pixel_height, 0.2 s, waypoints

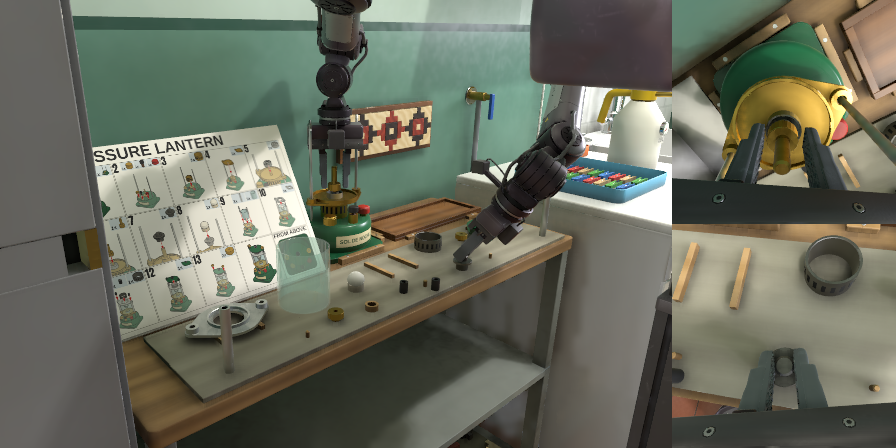R 243 390 949, -47 81 35, 59 0 80, 17. L -3 290 1091, 0 100 0, 100 0 8, 33. Base. Camera 433, 0 33 94, 100 0 0

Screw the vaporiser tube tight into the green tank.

R463251042500500500497 L333181143500506500487 B500500500
